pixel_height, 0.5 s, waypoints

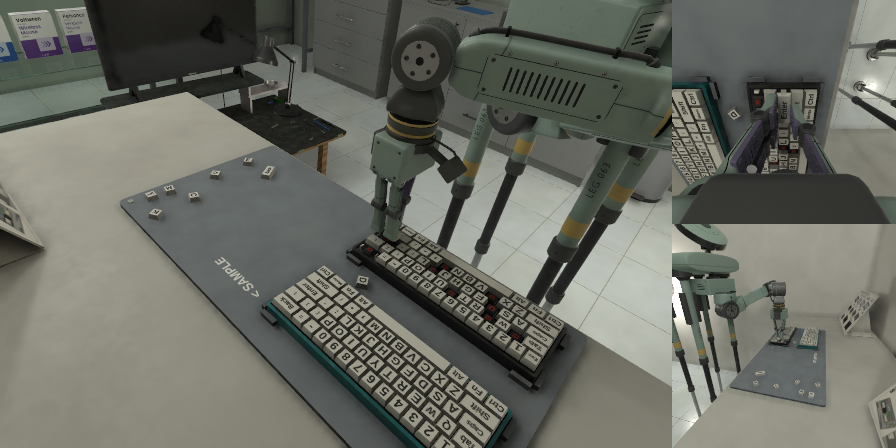R 115 373 481, 0 100 0, 70 0 71, 15. Camera 440, 5 62 78, 100 -8 0

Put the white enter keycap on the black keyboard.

R389224061500500500498
